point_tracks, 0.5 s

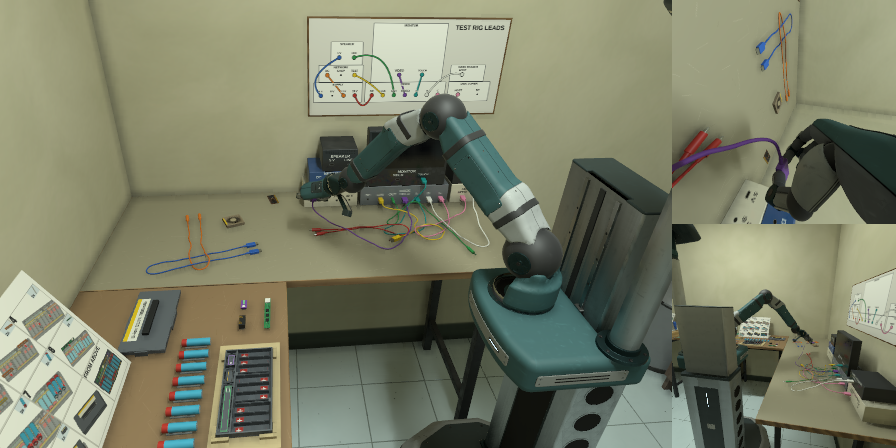R -71 -81 1513, -1 16 99, -100 -5 0, 7, tips 19 31 107, 18 61 108, 7 45 63. Base. Camera 1633, 2 -86 -51
0: (311.2, 188.8, 1.394)
1: (317.0, 197.7, 1.513)
2: (308.4, 197.3, 1.512)
3: (0.019, 0.031, 0.107)
4: (0.018, 0.061, 0.108)
5: (0.007, 0.045, 0.063)
base: (0.000, 0.000, 0.000)

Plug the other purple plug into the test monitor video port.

0: (311.2, 188.9, 1.394)
1: (315.9, 197.7, 1.512)
2: (309.6, 197.4, 1.512)
3: (0.019, 0.038, 0.103)
4: (0.020, 0.053, 0.104)
5: (0.006, 0.045, 0.063)
base: (-0.029, 0.000, 0.000)
